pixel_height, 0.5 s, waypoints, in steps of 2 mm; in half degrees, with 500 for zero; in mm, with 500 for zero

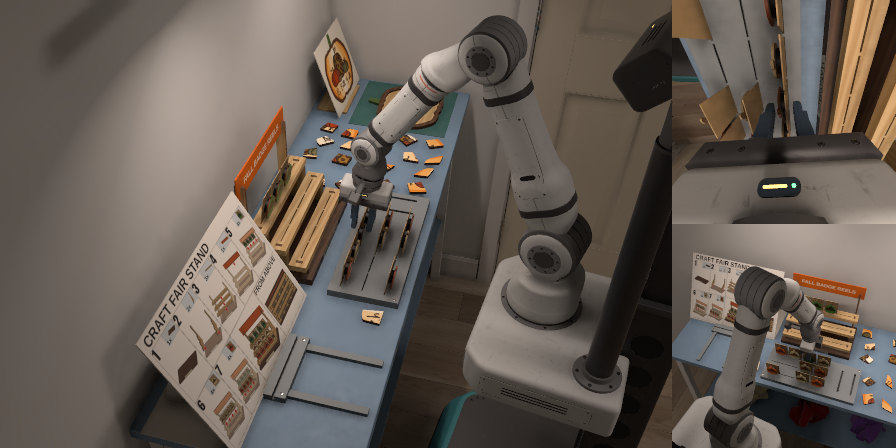R 52 1151 1341, -7 100 3, -96 -8 27, 26. Camera 2010, 0 65 76, 100 1 0

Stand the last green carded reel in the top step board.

R361223430500500500474
